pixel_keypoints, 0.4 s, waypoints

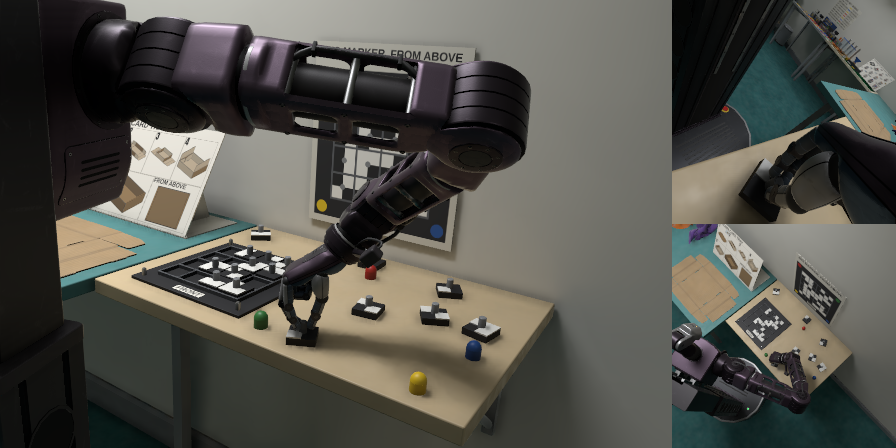R -47 141 833, -6 95 29, -100 -7 4, 7, tips 13 29 105, 20 48 106, 6 48 106, -8 33 56, -18 33 50. Base. Camera 404, 6 -96 -28

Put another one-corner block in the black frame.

R471513499474631498460629498t501508498i499496499m499499498r500500497l500500498 B500500500
